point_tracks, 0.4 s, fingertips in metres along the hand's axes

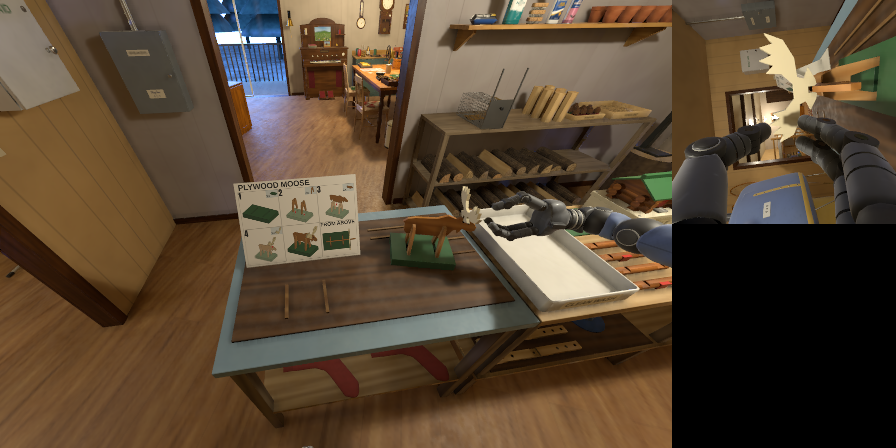R 475 -25 710, -99 -6 13, 1 86 51, 33, tips 0 -28 176, 15 27 178, -15 27 178. Base. Head 9 41. Camera 700, -1 -76 -66
0: (540.4, 216.8, 0.694)
1: (498.6, 206.4, 0.696)
2: (492.8, 222.1, 0.723)
3 thumb: (0.000, -0.028, 0.176)
4 index: (0.015, 0.027, 0.178)
5 middle: (-0.015, 0.027, 0.178)
base: (0.000, 0.000, 0.000)
head: (0.159, 0.713)

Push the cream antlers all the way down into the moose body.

0: (542.9, 215.0, 0.689)
1: (500.6, 204.8, 0.693)
2: (494.7, 221.2, 0.721)
3 thumb: (0.000, -0.031, 0.176)
4 index: (0.015, 0.029, 0.178)
5 middle: (-0.015, 0.029, 0.178)
head: (0.157, 0.713)
